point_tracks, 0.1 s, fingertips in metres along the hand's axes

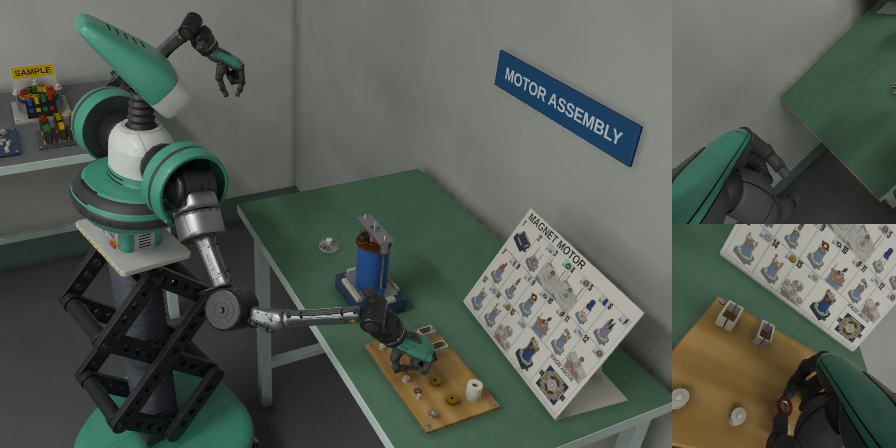R 170 331 1601, -3 84 54, 98 -8 19, 9, tips 18 30 106, 18 62 108, 6 45 63, -10 42 56, -22 42 51. L -305 -385 2096, -4 84 54, -97 10 -24, 8, tips 15 -31 124, 15 -63 126, 7 -44 74, -10 -40 66, -22 -39 59. Base. Camera 1161, 3 -84 -54
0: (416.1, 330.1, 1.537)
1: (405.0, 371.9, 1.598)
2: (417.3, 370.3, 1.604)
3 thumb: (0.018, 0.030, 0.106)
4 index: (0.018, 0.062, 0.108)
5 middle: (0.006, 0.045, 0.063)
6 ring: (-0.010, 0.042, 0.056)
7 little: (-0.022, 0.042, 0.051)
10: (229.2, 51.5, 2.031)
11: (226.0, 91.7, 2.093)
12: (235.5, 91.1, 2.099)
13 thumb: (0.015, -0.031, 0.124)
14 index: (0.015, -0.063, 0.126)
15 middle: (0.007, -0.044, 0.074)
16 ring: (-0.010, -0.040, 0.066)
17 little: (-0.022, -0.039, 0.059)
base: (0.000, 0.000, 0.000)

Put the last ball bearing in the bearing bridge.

0: (416.5, 327.7, 1.533)
1: (407.2, 369.5, 1.595)
2: (415.7, 368.3, 1.599)
3 thumb: (0.018, 0.034, 0.104)
4 index: (0.019, 0.055, 0.105)
5 middle: (0.006, 0.044, 0.063)
6 ring: (-0.011, 0.042, 0.056)
10: (229.3, 51.5, 2.031)
11: (226.1, 91.7, 2.093)
12: (235.5, 91.1, 2.099)
14 index: (0.015, -0.062, 0.125)
17 little: (-0.021, -0.039, 0.059)
